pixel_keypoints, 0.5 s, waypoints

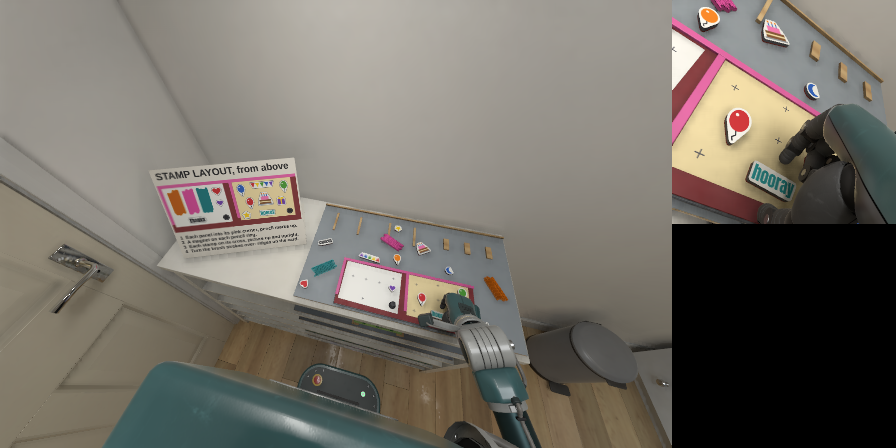R 297 257 627, 1 58 81, 37 -76 54, 24, tips 15 20 124, 15 75 125, 6 43 74, -10 41 64, -22 40 58. Base. Head 14 54. Camera 696, 0 -59 -81

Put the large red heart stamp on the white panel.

R614603451596635461595615457t500500500i500498500m500500500r500499502l501500502
